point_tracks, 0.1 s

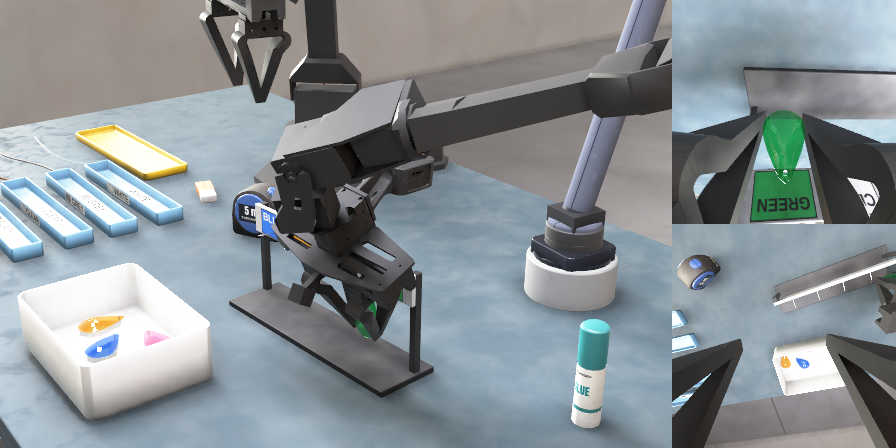R -92 -143 969, 0 91 41, 42 37 -83, 66. L 29 90 897, 28 71 65, -65 -35 67, 28. Camera 1292, -1 -92 -38
0: (239.9, -39.9, 0.920)
1: (230.4, 71.3, 1.005)
2: (259.0, 92.6, 0.933)
10: (329.6, 229.0, 0.819)
11: (349.0, 308.9, 0.913)
12: (383.4, 330.5, 0.881)

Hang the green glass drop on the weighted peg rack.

0: (239.8, -40.0, 0.920)
1: (230.5, 71.3, 1.005)
2: (259.1, 92.5, 0.933)
10: (330.2, 228.8, 0.820)
11: (351.1, 309.5, 0.912)
12: (382.4, 329.2, 0.883)
